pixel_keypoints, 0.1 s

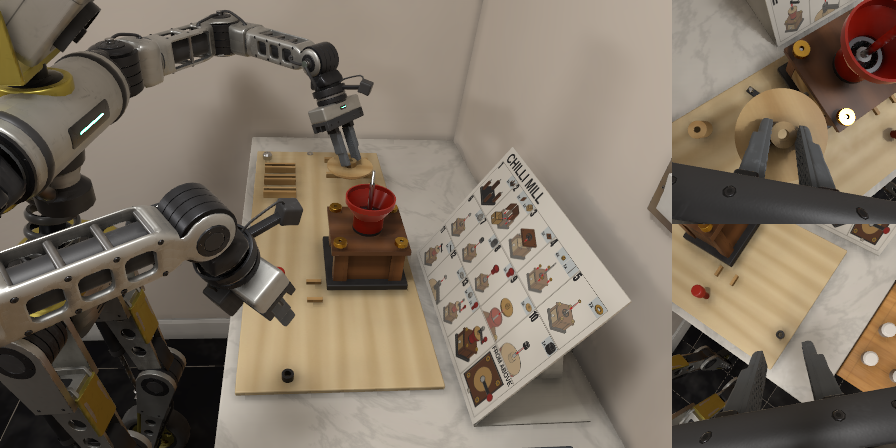R -82 107 669, 25 52 82, 76 42 -50, 38. L 30 -141 1097, 30 91 29, -65 42 -63, 25. Camera 706, 6 -81 -58

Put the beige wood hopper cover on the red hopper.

R398558500 L502296446517385454523381440
